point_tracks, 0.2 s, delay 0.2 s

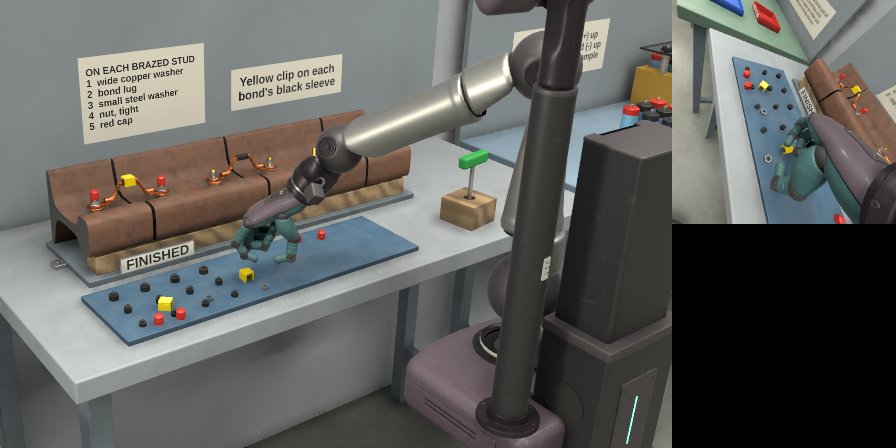R -117 67 1501, -4 91 42, -100 -7 6, 14, tips 18 26 106, 17 67 108, 6 43 74, -10 40 66, -21 39 59. Base. Camera 1539, 4 -91 -41
0: (265.7, 196.8, 1.451)
1: (275.0, 263.5, 1.500)
2: (255.1, 262.0, 1.502)
3: (0.018, 0.026, 0.106)
4: (0.017, 0.067, 0.108)
5: (0.006, 0.043, 0.074)
6: (-0.010, 0.040, 0.066)
7: (-0.021, 0.039, 0.059)
base: (0.000, 0.000, 0.000)

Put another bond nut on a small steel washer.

0: (265.6, 200.6, 1.450)
1: (275.0, 267.2, 1.499)
2: (255.0, 265.7, 1.501)
3: (0.018, 0.026, 0.107)
5: (0.006, 0.044, 0.074)
6: (-0.010, 0.040, 0.065)
